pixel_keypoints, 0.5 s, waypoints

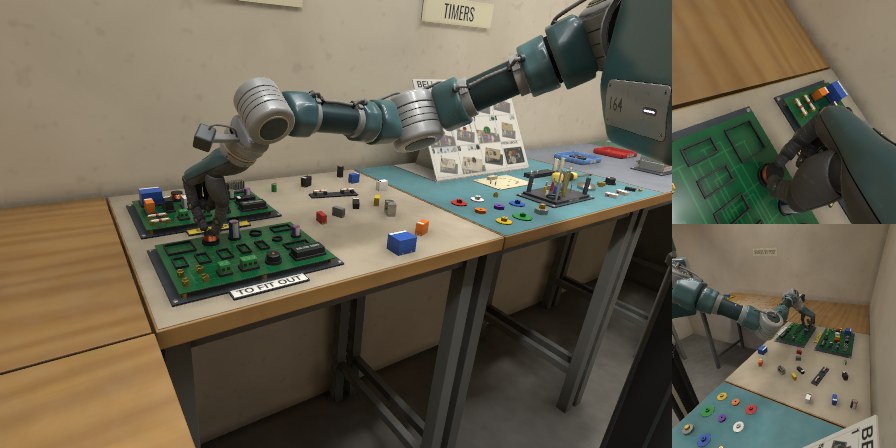R -213 1 707, -6 92 38, -88 -22 41, 4, tips 15 32 124, 16 57 126, 6 44 74, -10 40 66, -21 39 59. Base. Camera 1178, 5 -92 -38

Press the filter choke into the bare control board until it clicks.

R370403506378510507370506504t500508500i501493499m500500500r500500500l500500500 B500500500
